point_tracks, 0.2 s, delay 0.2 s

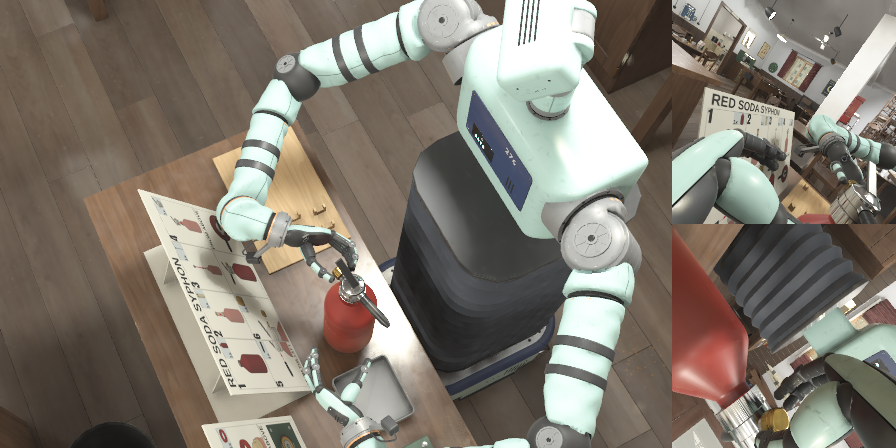R 7 82 1519, 57 75 -33, 80 -43 41, 32, tips 13 17 104, 18 62 105, 3 61 105. L 8 228 1451, 18 -82 55, 98 18 -6, 78, tips 12 6 104, 18 -85 105, 3 -84 106. Base. Camera 1677, 2 -40 -91
0: (301.2, 218.7, 1.558)
1: (327.3, 276.4, 1.508)
2: (350.9, 263.1, 1.529)
3: (0.013, 0.017, 0.104)
4: (0.018, 0.062, 0.105)
5: (0.003, 0.061, 0.105)
10: (326.5, 425.1, 1.385)
11: (368.2, 363.4, 1.448)
12: (311.0, 352.5, 1.454)
13: (0.012, 0.006, 0.104)
14: (0.018, -0.085, 0.105)
15: (0.003, -0.084, 0.106)
base: (0.000, 0.000, 0.000)

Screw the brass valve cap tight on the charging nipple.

0: (299.8, 218.7, 1.555)
1: (332.1, 269.1, 1.493)
2: (343.8, 270.3, 1.541)
10: (326.5, 424.9, 1.385)
11: (368.2, 363.2, 1.448)
12: (311.0, 352.4, 1.454)
14: (0.018, -0.084, 0.105)
